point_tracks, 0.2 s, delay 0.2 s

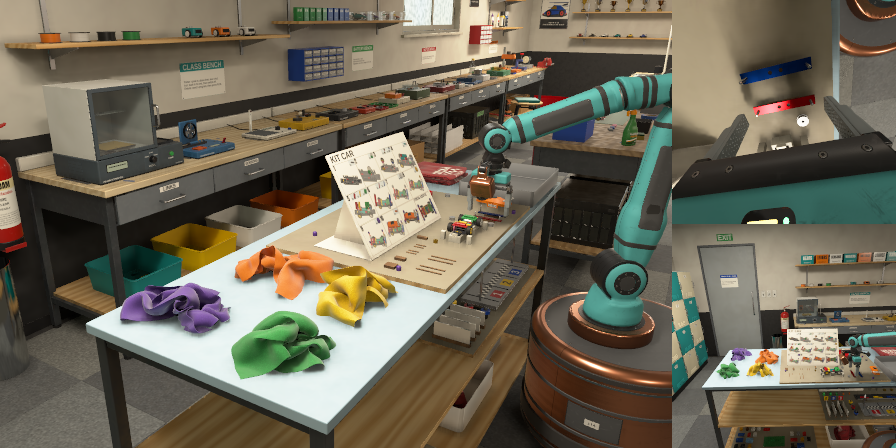R 477 -47 1819, 0 94 34, 85 18 -50, 104. Base. Camera 618, 0 -94 -33
0: (490.4, 171.0, 1.779)
1: (467.9, 205.0, 1.850)
2: (506.7, 211.4, 1.789)
base: (0.000, 0.000, 0.000)

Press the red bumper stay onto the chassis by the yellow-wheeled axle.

0: (489.9, 177.2, 1.786)
1: (467.6, 210.8, 1.857)
2: (506.3, 217.4, 1.796)
